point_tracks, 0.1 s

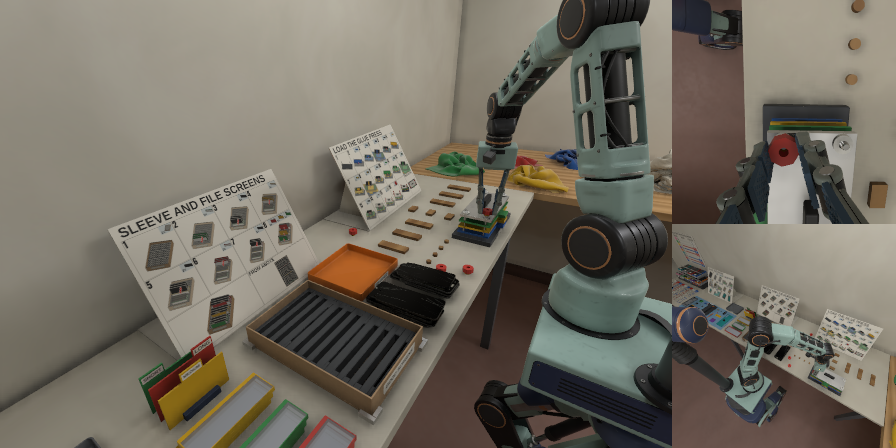R 440 -51 1025, 4 90 44, -94 -11 33, 25. Base. Camera 1360, -5 -90 -44
0: (493.5, 165.4, 0.972)
1: (495.6, 206.3, 1.017)
2: (478.7, 204.7, 1.032)
base: (0.000, 0.000, 0.000)

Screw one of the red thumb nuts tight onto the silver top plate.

0: (493.4, 166.0, 0.973)
1: (494.2, 207.5, 1.015)
2: (480.2, 204.6, 1.037)
